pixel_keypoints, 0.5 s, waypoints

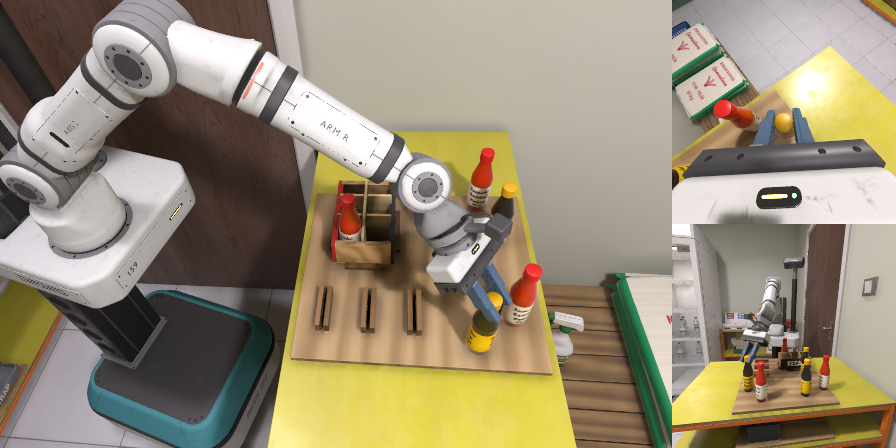R 234 118 676, 56 78 29, -62 62 -47, 24. Base. Camera 1600, -7 -64 -77

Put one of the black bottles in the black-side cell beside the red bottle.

R615481452659574448652589463 B500500500
